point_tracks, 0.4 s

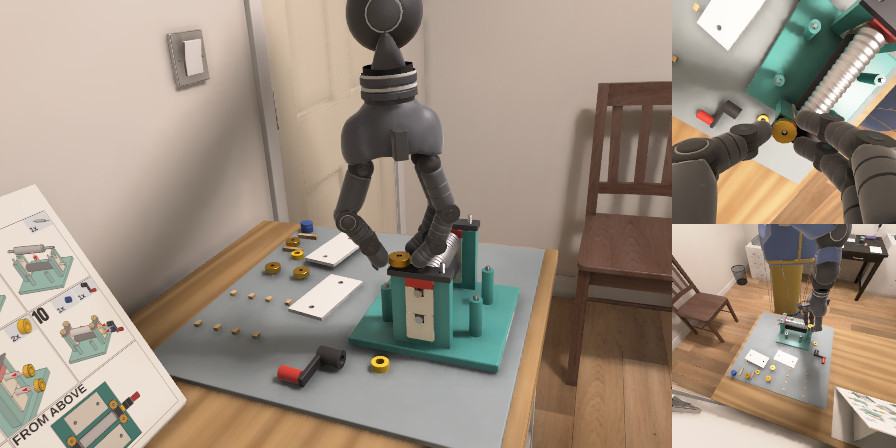R 74 30 647, 10 92 38, 99 -13 6, 23, tips 0 -24 177, 15 21 178, -15 21 178. Camera 429, -8 -92 -38
0: (391.6, 149.7, 0.602)
1: (379.7, 250.4, 0.646)
2: (415.2, 245.5, 0.648)
3: (0.000, -0.024, 0.177)
4: (0.015, 0.021, 0.178)
5: (-0.015, 0.021, 0.178)

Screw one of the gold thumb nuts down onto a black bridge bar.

0: (392.7, 149.9, 0.600)
1: (389.1, 255.4, 0.631)
2: (407.3, 241.6, 0.661)
3: (0.000, -0.023, 0.176)
4: (0.015, 0.021, 0.177)
5: (-0.015, 0.021, 0.177)
